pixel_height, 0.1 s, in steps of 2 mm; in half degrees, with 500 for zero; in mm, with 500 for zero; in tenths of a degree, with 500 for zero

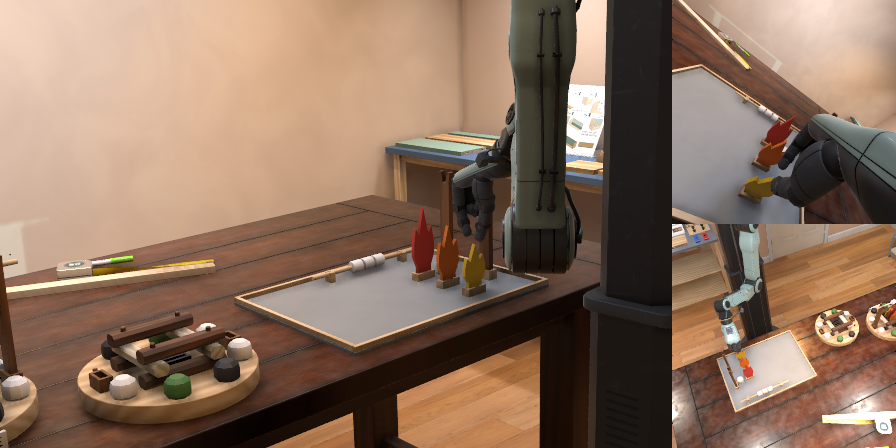R 241 460 1712, -3 100 7, -52 -7 85, 5, tips 20 39 149, 21 73 150, 8 53 90, -13 48 80. Base. Camera 1504, -1 25 97, 100 5 0

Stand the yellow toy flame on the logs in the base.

R473242510499500500501t500500500i500501500m500500500r500500500
